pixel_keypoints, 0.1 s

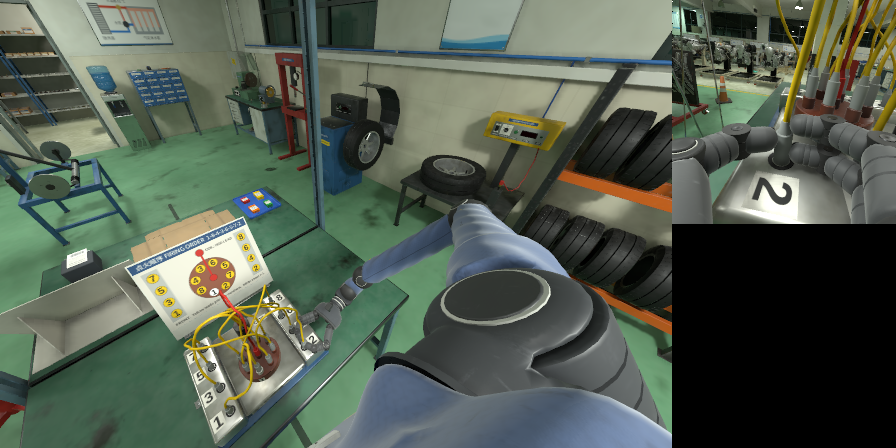R -117 424 786, -64 56 -52, -76 -45 46, 10, tips 0 -17 157, 15 15 159, -15 16 160. Base. Head -40 39. Camera 1731, 0 -77 -64

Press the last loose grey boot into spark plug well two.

R488639499470686494461672504t500492502i500510501m500508501 B500500500 E500500
